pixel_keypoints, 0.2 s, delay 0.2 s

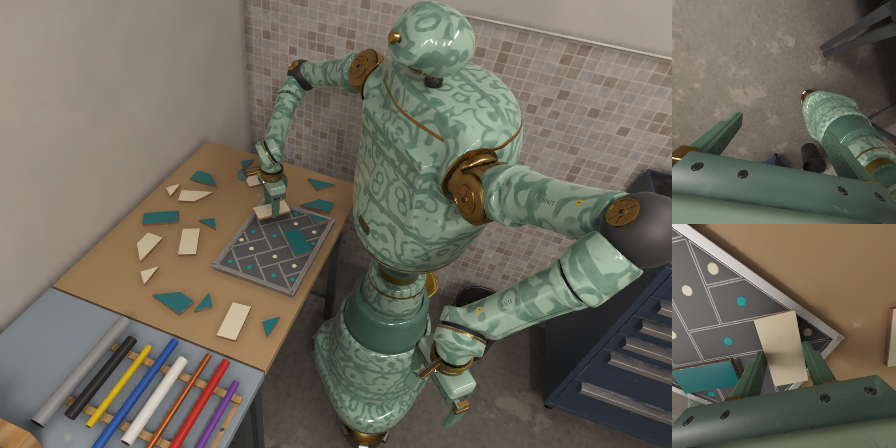R -199 -53 1412, -9 71 70, -45 -65 61, 49. L 182 318 864, -9 72 69, -38 -67 64, 110. Base. Camera 1808, 8 -72 -69

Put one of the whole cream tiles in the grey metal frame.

R437431502440485504434467500 L610701500 B500500500
